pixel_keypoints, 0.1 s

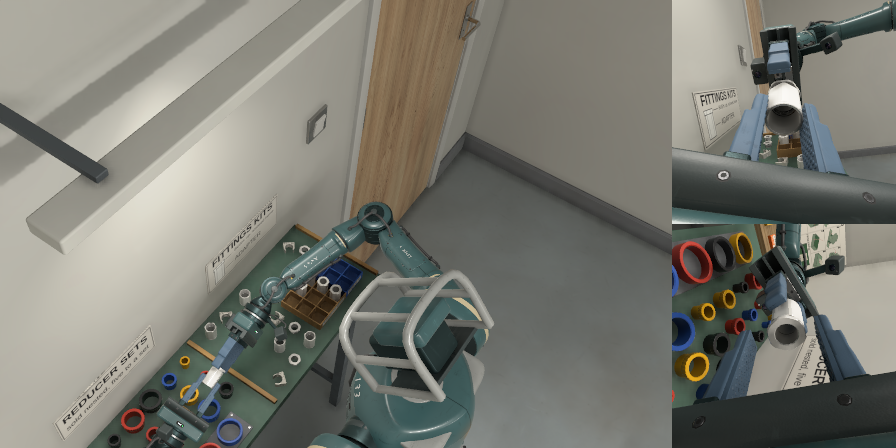R -264 324 1696, -55 80 -24, -11 -35 -93, 52. L -290 363 1681, 56 -80 24, 81 58 6, 29. Base. Camera 1764, 8 -61 -78

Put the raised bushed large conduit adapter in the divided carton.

R415644500387710491383706509 L341803500379742500366728500 B500500500
